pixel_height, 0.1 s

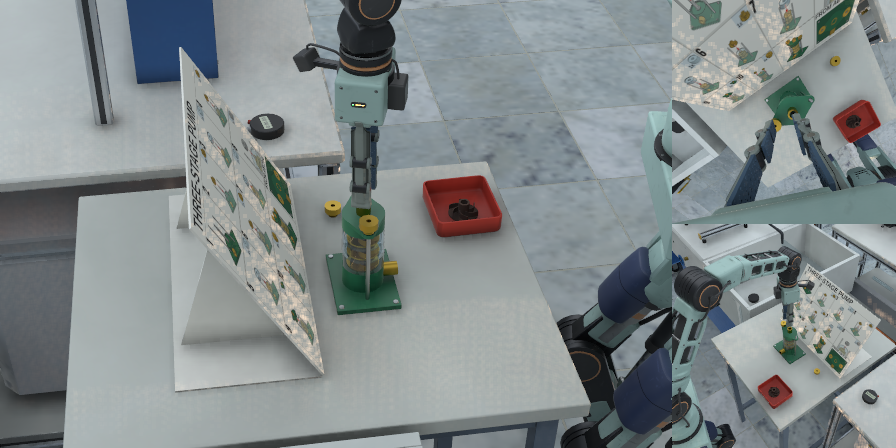R 33 869 1182, 0 100 1, 19 -1 98, 32. Base. Camera 1059, 0 62 78, 100 0 0

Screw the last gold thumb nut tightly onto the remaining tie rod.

R353159194500473499500 B500500500
